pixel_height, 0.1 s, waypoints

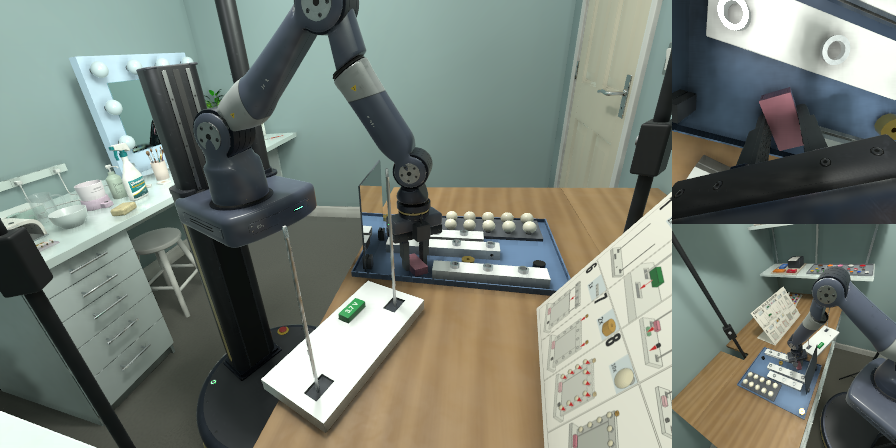R 128 435 675, -1 100 0, 96 1 26, 31. Base. Camera 454, -5 43 90, 99 12 0

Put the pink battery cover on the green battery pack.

R414245060500499499469 B500500500
